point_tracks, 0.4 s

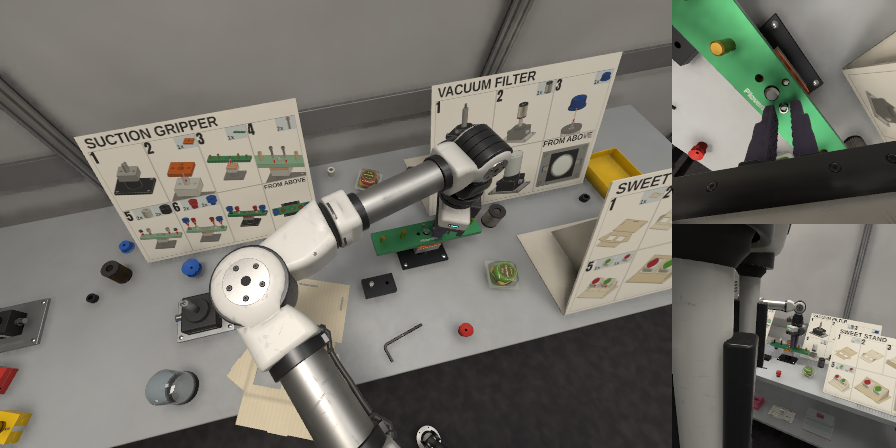R 215 8 629, 3 49 87, 21 -85 48, 15. Base. Camera 655, -4 -49 -87
0: (455.8, 193.8, 0.525)
1: (437.0, 234.0, 0.621)
2: (437.8, 219.7, 0.637)
base: (0.000, 0.000, 0.000)

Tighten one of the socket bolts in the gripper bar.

0: (454.7, 191.5, 0.526)
1: (443.4, 229.9, 0.624)
2: (429.9, 219.7, 0.637)
